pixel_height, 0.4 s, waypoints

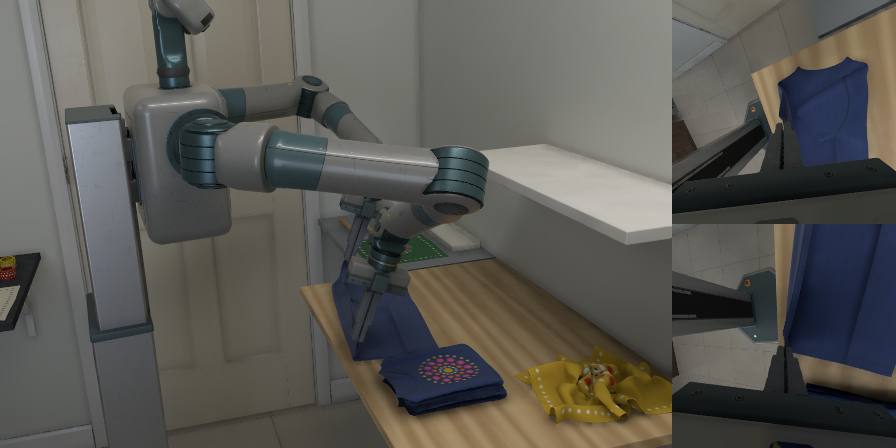R 15 704 1416, -33 94 -2, 94 33 7, 3. L 5 637 1735, -34 94 -3, 94 34 8, 2. Base. Camera 764, -1 30 95, 100 5 0

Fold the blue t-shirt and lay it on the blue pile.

R368337050499500514497 L375262100499500512498 B500500500
